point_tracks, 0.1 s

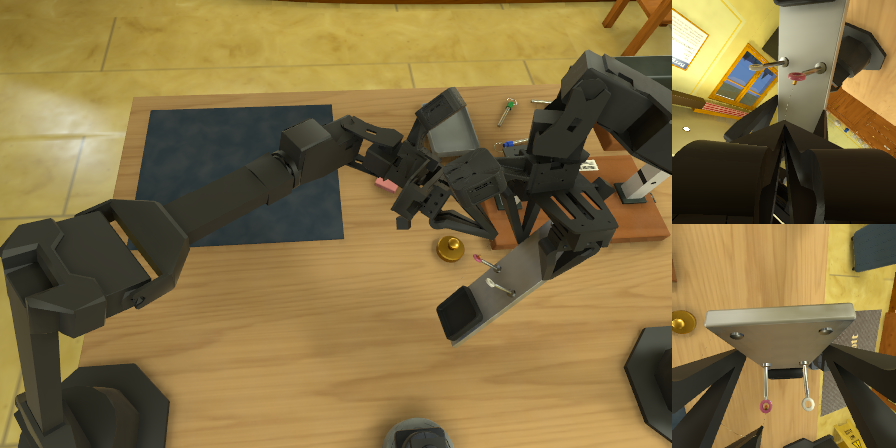R 229 35 490, 7 76 64, 12 63 -77, 60. L 178 6 491, 81 55 -19, 41 -30 86, 0. Camera 1472, 3 -47 -88
0: (560.0, 165.0, 0.413)
1: (516.5, 230.8, 0.520)
2: (549.5, 277.8, 0.459)
10: (401.2, 173.3, 0.514)
11: (488.4, 225.3, 0.500)
12: (486.9, 230.5, 0.482)

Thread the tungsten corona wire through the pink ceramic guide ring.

0: (559.9, 165.0, 0.413)
1: (517.2, 232.1, 0.519)
2: (548.1, 276.2, 0.461)
10: (401.1, 173.5, 0.514)
11: (488.4, 225.4, 0.500)
12: (486.8, 230.6, 0.482)
